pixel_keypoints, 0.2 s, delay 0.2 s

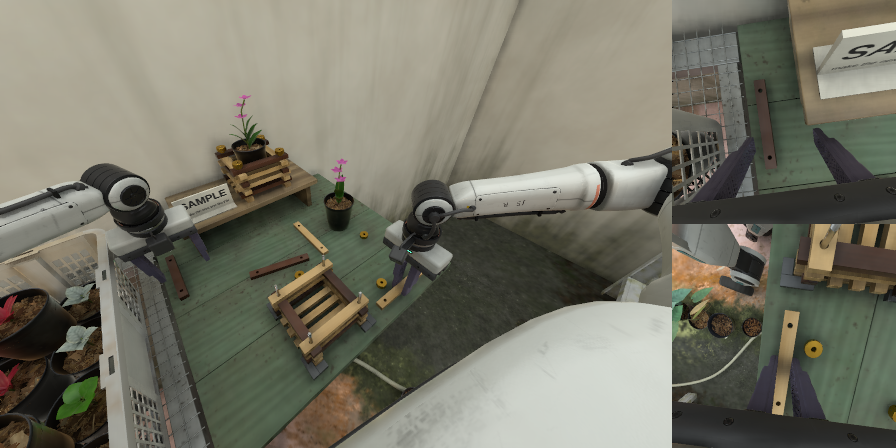R 163 153 556, 0 73 68, -62 -53 57, 19. L -373 101 549, -13 61 78, 77 -44 47, 89. Base. Camera 1305, 0 -73 -68

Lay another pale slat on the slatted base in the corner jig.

R577529450568584467562576449 L325519500 B500500500
